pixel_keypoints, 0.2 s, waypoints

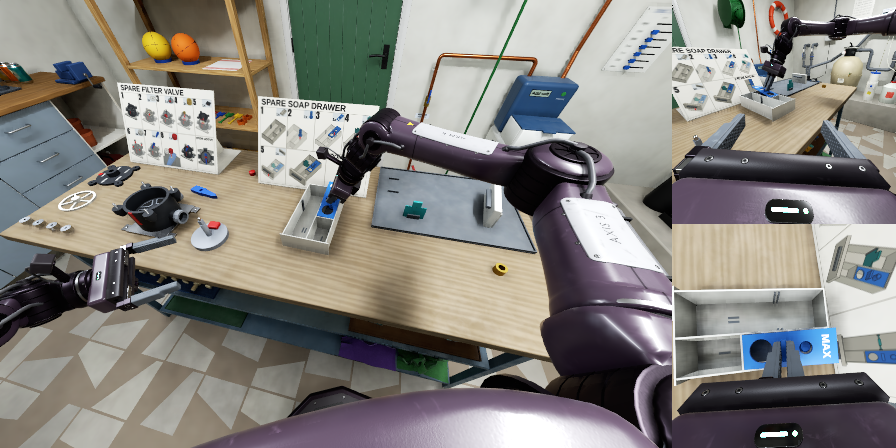R -16 -81 695, -39 39 84, 26 -83 50, 7. L -351 81 474, 89 -29 36, 44 73 -52, 110. Base. Camera 543, 0 -67 -74

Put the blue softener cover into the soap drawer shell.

R510425511493465509495459503 L263588499337596500333521499 B500500500
